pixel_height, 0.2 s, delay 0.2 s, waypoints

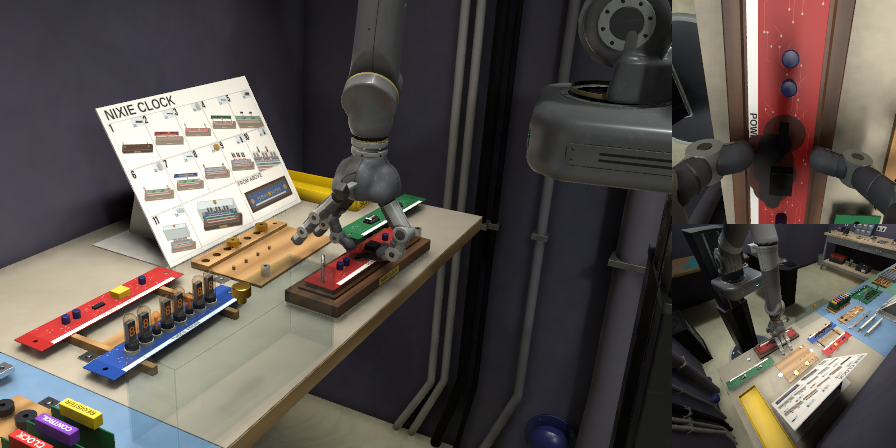R 64 496 1138, 0 100 0, -84 0 54, 45, tips 0 -37 160, 30 118 162, 0 31 160, -30 115 165. Base. Camera 541, 1 36 93, 100 -3 0

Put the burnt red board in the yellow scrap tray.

R363252045500499500485t500503499i500495504m500495498r500502498
